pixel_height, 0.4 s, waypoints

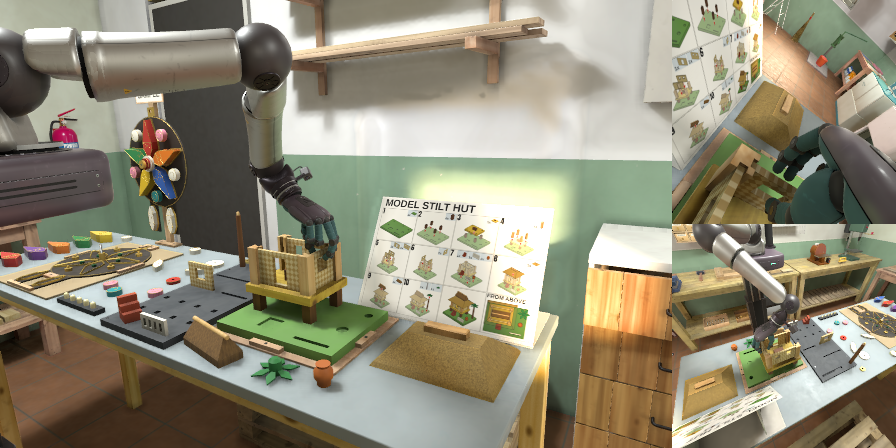R -47 301 991, 7 100 -4, 81 -8 -58, 25, tips 15 27 124, 24 67 126, 6 67 125, -10 41 66, -21 39 58. Base. Camera 455, -1 23 97, 100 4 0

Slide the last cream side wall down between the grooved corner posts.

R318240180500497500501t500500500i500501500m500500500r500500500l500500501 B500500500
